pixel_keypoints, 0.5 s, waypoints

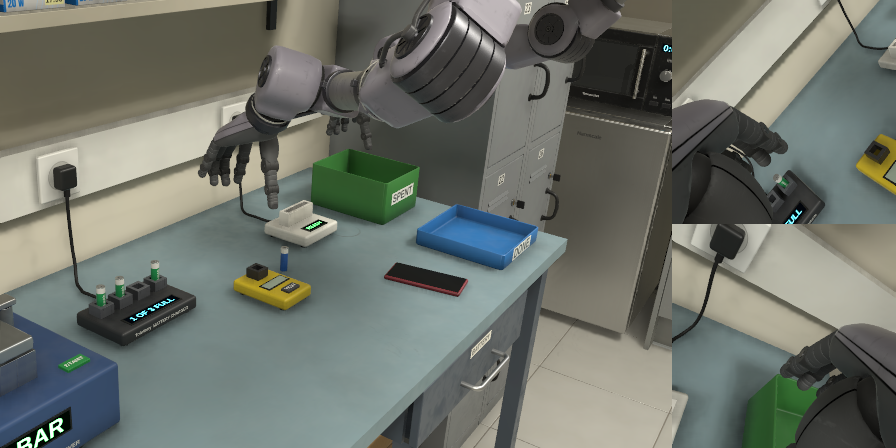R 30 -185 1709, -7 92 39, -61 -34 71, 96, tips 15 -12 123, 26 105 124, 5 106 125, -16 106 122, -40 102 103. L -129 -54 1236, -7 92 39, 61 34 -71, 96, tips 15 12 123, 26 -105 124, 5 -106 125, -16 -106 122, -40 -102 103. Base. Camera 692, 7 -92 -39

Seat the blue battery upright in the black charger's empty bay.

R517303506 L416358508 B500500500
